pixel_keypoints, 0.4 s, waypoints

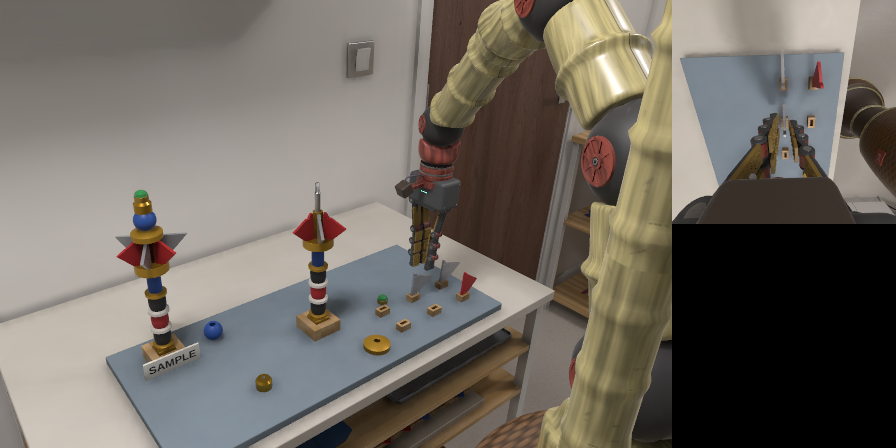R 181 69 1177, -5 91 41, 62 35 -70, 16. Base. Camera 1471, 1 -90 -44

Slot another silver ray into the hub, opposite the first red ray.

R594493515580567514592578514 B500500500
